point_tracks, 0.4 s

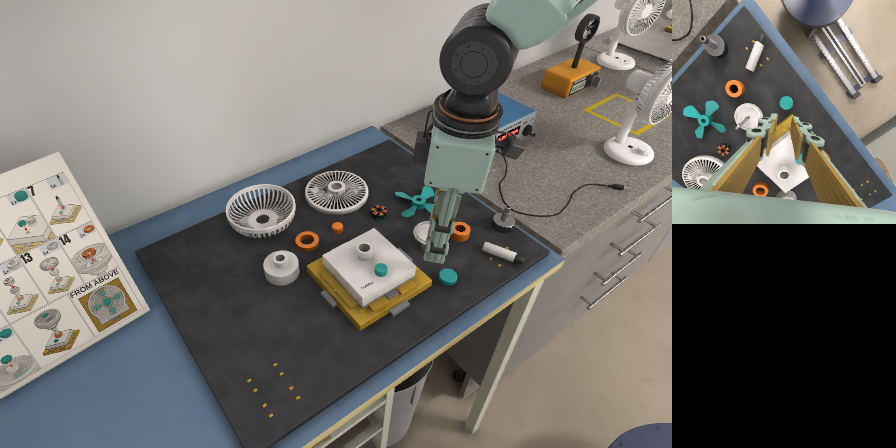R 171 32 807, -1 71 70, -22 68 -70, 27. Camera 689, -2 -72 -69
0: (448.3, 187.6, 0.723)
1: (436.7, 232.0, 0.824)
2: (434.6, 251.8, 0.790)

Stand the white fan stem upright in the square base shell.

0: (502.4, 184.7, 0.754)
1: (487.3, 228.1, 0.854)
2: (481.9, 245.8, 0.823)
